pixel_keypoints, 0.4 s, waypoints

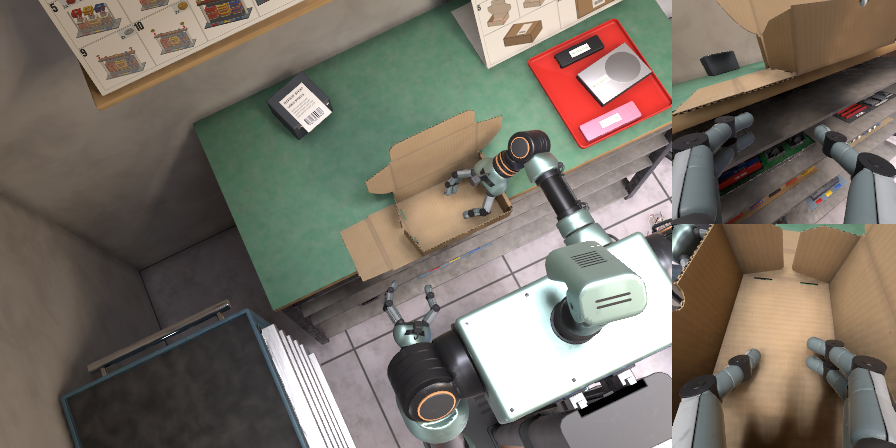R 297 -54 1790, -52 49 70, -51 -84 20, 50, tips 0 -34 146, 12 33 147, -12 32 146. L 181 159 1808, 2 -90 44, 99 7 12, 67, tips 0 43 146, 12 -41 146, -12 -41 146. Base. Camera 2571, -13 -28 -95

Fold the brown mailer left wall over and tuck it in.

R656427504631487503614447504t500500500i500500500m500502502 L572658503589589503552585503t500500500i500500500m500500500 B500500500
